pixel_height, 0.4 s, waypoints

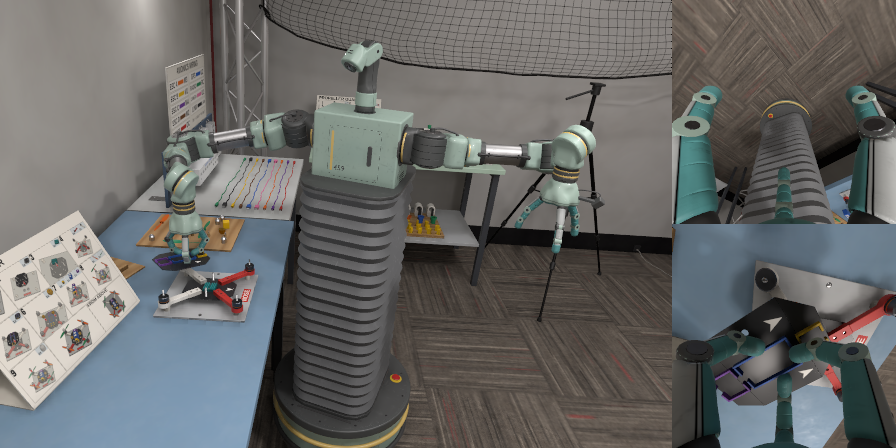R -386 700 1266, 2 100 3, 94 0 -33, 35, tips 0 -31 132, 13 7 132, -25 15 132. L 588 506 1148, 0 100 0, -20 0 -98, 142, tips 0 82 147, 71 -41 147, -71 -41 147. Base. Camera 810, 3 41 91, 100 -6 0

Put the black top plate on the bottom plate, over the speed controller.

R213271080503572493485t500504498i500501500m505493496 L549233304 B500500500
